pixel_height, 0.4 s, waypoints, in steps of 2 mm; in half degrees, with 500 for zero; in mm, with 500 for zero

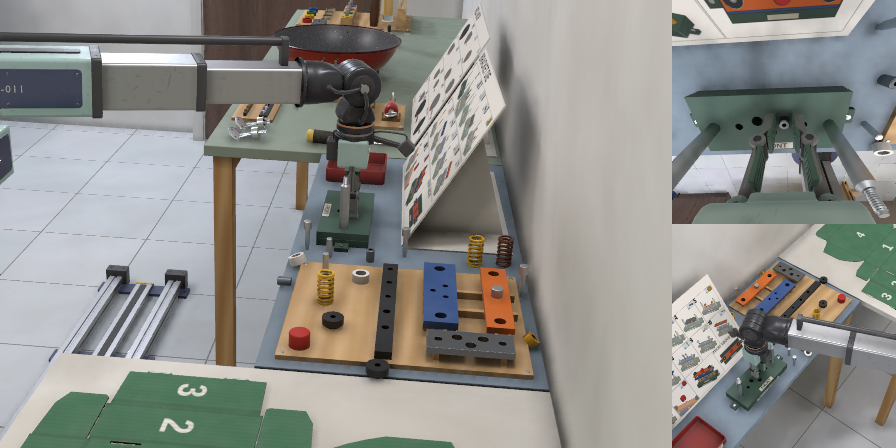R 52 645 1590, 0 100 0, -8 0 -100, 21. Camera 1487, 2 39 92, 100 -4 0

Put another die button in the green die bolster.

R351199428501501501501
